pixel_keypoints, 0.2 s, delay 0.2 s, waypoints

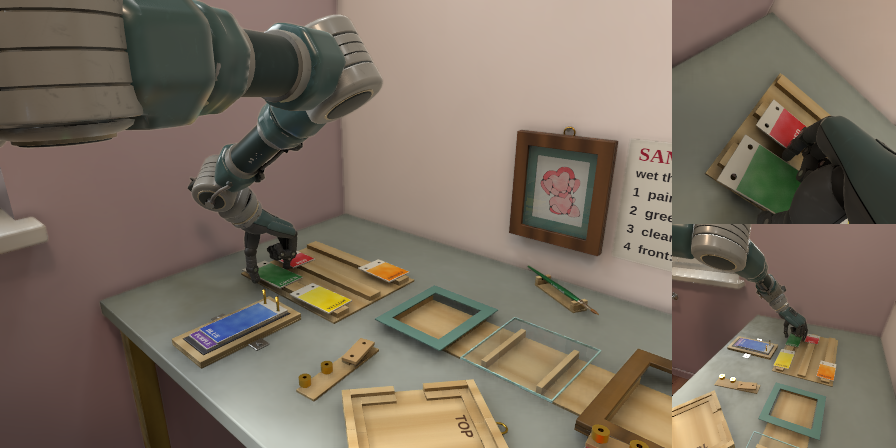R -123 86 995, 3 94 35, 70 -26 66, 38, tips 15 10 125, 15 83 126, 6 44 74, -9 41 66, -21 39 59. Base. Camera 449, -4 -94 -35

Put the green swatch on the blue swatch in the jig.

R431479501425574504447561499t500504500i500496500m500500500r500500500l500500500 B499500500
